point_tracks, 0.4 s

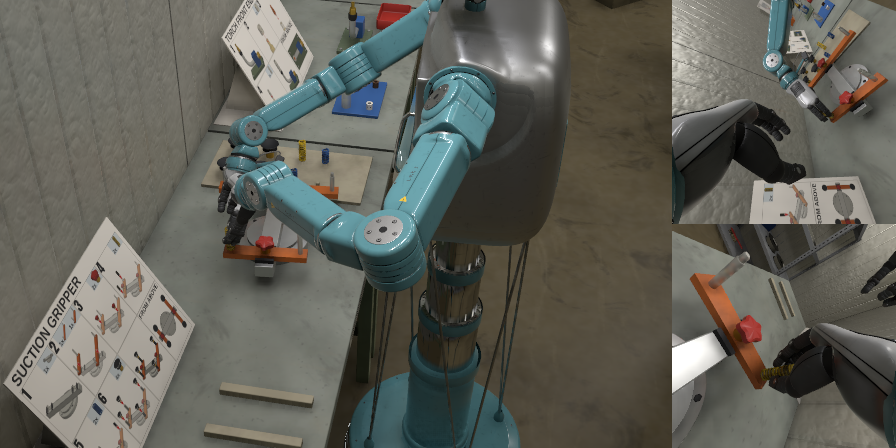R -224 24 1905, -34 80 49, 12 56 -82, 12, tips 16 33 124, 24 61 125, 6 61 125. L -199 -7 1668, -43 67 61, 19 73 -66, 52, tips 16 -13 125, 24 -80 125, 6 -80 125. Base. Camera 2167, 1 -78 -63
0: (245.8, 188.0, 1.845)
1: (229.2, 230.0, 1.918)
2: (229.6, 238.7, 1.891)
3: (0.016, 0.033, 0.124)
4: (0.024, 0.061, 0.125)
5: (0.006, 0.061, 0.125)
10: (252.0, 174.2, 1.595)
11: (230.1, 233.5, 1.645)
12: (225.8, 205.6, 1.692)
13: (0.016, -0.013, 0.125)
14: (0.024, -0.080, 0.125)
15: (0.006, -0.080, 0.125)
base: (0.000, 0.000, 0.000)

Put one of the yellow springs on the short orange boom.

0: (245.8, 189.0, 1.847)
1: (229.2, 232.5, 1.914)
2: (229.4, 237.9, 1.898)
3: (0.016, 0.036, 0.123)
4: (0.023, 0.058, 0.125)
5: (0.006, 0.059, 0.124)
10: (252.0, 174.2, 1.595)
11: (230.1, 233.6, 1.645)
12: (225.7, 205.5, 1.692)
13: (0.015, -0.014, 0.125)
14: (0.024, -0.081, 0.125)
